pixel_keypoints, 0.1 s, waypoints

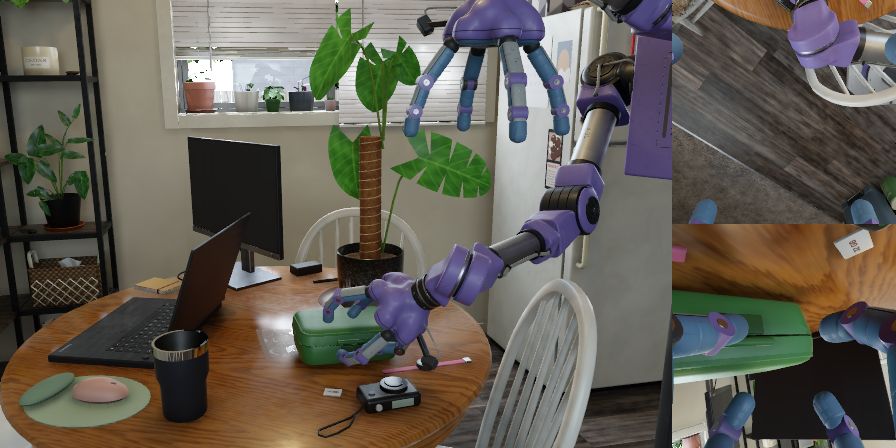R 27 208 1118, -68 46 57, -70 -64 -32, 84, tips 0 -52 178, 51 0 179, 0 51 179, -52 0 179. L 216 -142 832, 0 97 22, -9 -22 97, 195, tips 0 110 179, 110 0 179, 0 -110 179, -110 0 179. Camera 1299, -1 -98 -22

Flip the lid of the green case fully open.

R557629513529687510494643513t500500500i499500499m500499500r500500500 L654221500
